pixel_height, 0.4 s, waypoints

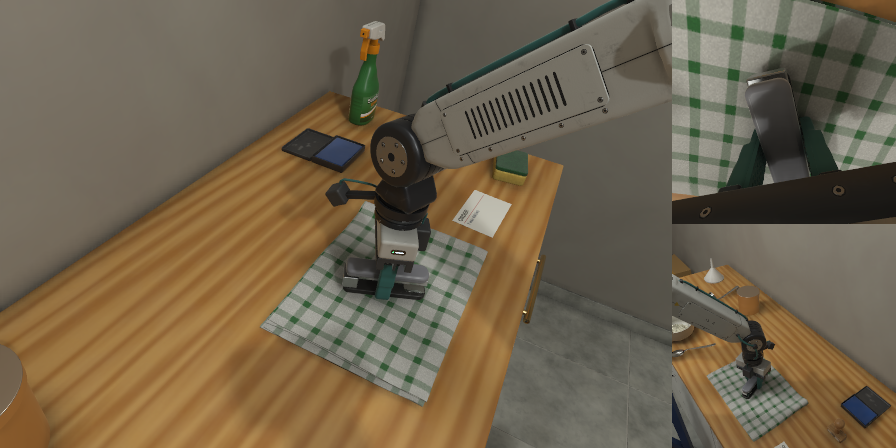R 121 496 495, 0 100 0, 5 0 100, 33. Camera 516, 7 62 78, 99 -10 0

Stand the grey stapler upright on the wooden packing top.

R382280020500500500516
